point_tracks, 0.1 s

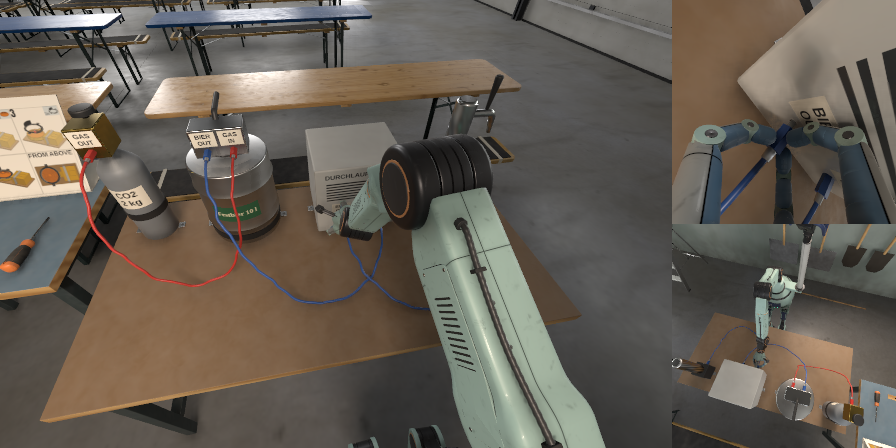R 23 -13 930, -11 -5 99, 80 -60 5, 15, tips 0 -18 132, 10 6 132, -15 8 132. Base. Head -10 48. Camera 755, 0 -67 -74
0: (347.7, 220.7, 0.810)
1: (337.8, 222.2, 0.929)
2: (346.5, 215.8, 0.931)
3: (0.000, -0.018, 0.132)
4: (0.010, 0.006, 0.132)
5: (-0.015, 0.008, 0.132)
base: (0.000, 0.000, 0.000)
head: (-0.175, 0.837)

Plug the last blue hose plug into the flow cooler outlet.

0: (347.1, 220.0, 0.814)
1: (339.0, 219.1, 0.932)
2: (344.0, 215.5, 0.933)
3: (0.000, -0.010, 0.127)
4: (0.003, 0.001, 0.126)
5: (-0.006, -0.001, 0.125)
